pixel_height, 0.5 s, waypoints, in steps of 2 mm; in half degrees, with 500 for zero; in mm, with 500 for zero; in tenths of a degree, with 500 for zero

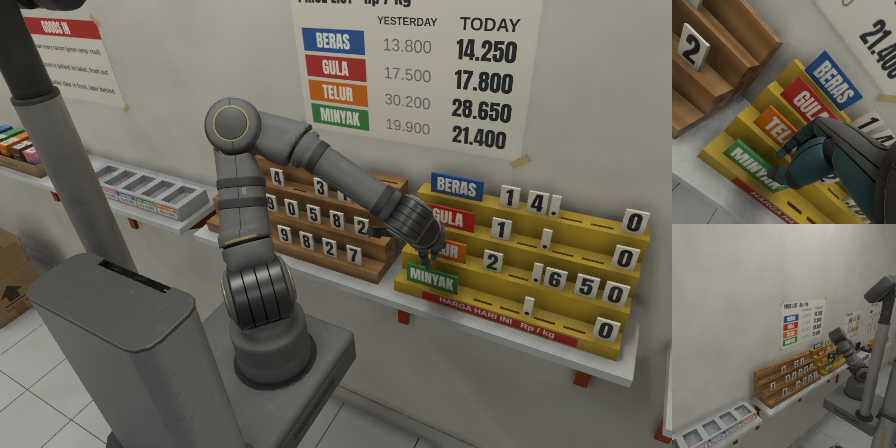R 131 627 743, 3 100 7, 57 -8 82, 6, tips 12 26 104, 13 53 106, 6 36 62. Base. Camera 1585, -5 57 82, 100 9 0

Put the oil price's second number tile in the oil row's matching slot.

R383170547499500500501t500500500i500501500m500500500 B500500500
